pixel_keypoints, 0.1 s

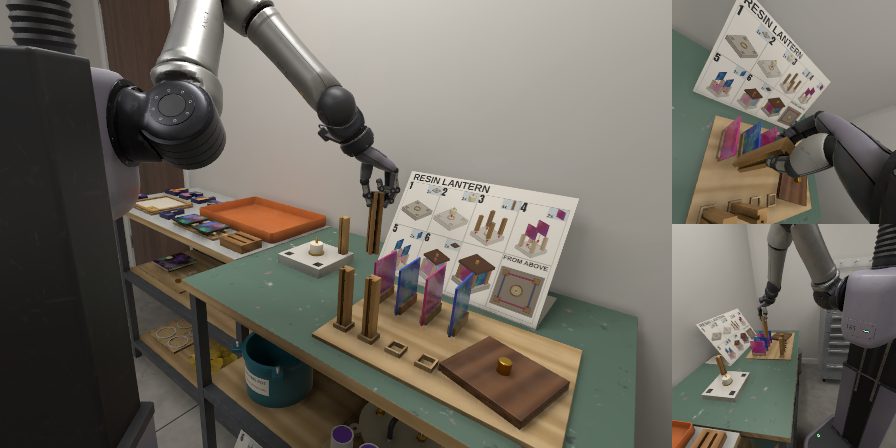R 81 -47 747, -5 95 30, 96 -4 29, 17, tips 11 26 105, 17 55 106, 3 55 106, -9 34 56. Base. Camera 438, 4 -95 -31

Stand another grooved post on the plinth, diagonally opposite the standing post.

R532379559523464556531462557t501512497i500493498m501497499r500500500 B500500500
